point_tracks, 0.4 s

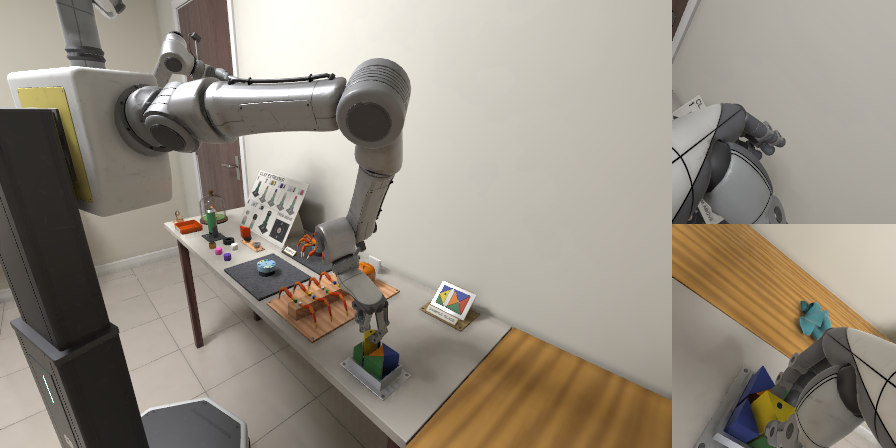R 76 247 727, 0 95 32, 64 24 -73, 20, tips 16 32 134, 26 67 136, 7 68 135, -11 47 60. L -321 -487 1123, 95 30 7, 7 4 -100, 104, tips 9 10 133, 25 -112 135, 6 -113 135, -11 -113 131. Base. Camera 570, 2 -94 -35
0: (370.0, 283.8, 0.689)
1: (362.0, 325.8, 0.742)
2: (374.4, 334.2, 0.713)
3: (0.016, 0.032, 0.134)
4: (0.026, 0.067, 0.136)
5: (0.007, 0.068, 0.135)
6: (-0.011, 0.047, 0.060)
10: (211.8, 75.1, 1.114)
11: (240.8, 79.1, 1.062)
12: (248.4, 92.7, 1.185)
13: (0.009, 0.010, 0.133)
14: (0.025, -0.112, 0.135)
15: (0.006, -0.113, 0.135)
16: (-0.011, -0.113, 0.131)
base: (0.000, 0.000, 0.000)

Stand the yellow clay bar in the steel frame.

0: (368.3, 292.3, 0.698)
1: (362.7, 334.7, 0.746)
2: (370.4, 340.1, 0.728)
3: (0.014, 0.042, 0.131)
4: (0.025, 0.062, 0.134)
5: (0.006, 0.064, 0.133)
6: (-0.011, 0.046, 0.061)
10: (211.6, 75.0, 1.114)
11: (240.6, 79.0, 1.061)
12: (248.3, 92.7, 1.184)
